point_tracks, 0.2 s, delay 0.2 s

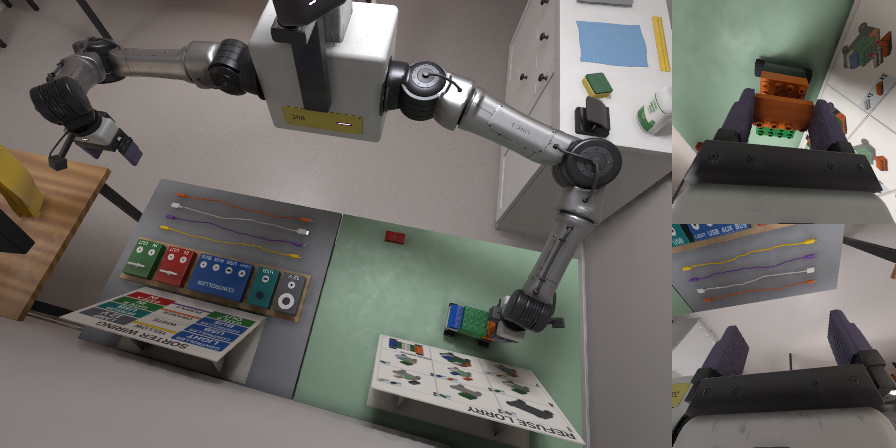R -526 -169 867, 7 42 90, -97 -18 16, 94. L 427 261 940, 7 42 90, -31 87 -38, 62. Camera 1110, -7 -42 -90
0: (79.6, 117.8, 0.758)
1: (135.9, 155.9, 0.858)
2: (94.3, 148.6, 0.876)
10: (517.1, 314.5, 0.832)
11: (497.2, 339.3, 0.925)
12: (501.6, 308.3, 0.956)

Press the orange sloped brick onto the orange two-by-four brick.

0: (79.7, 117.8, 0.758)
1: (136.0, 156.0, 0.858)
2: (94.3, 148.7, 0.876)
10: (515.1, 315.7, 0.846)
11: (495.9, 338.1, 0.940)
12: (499.9, 311.3, 0.968)
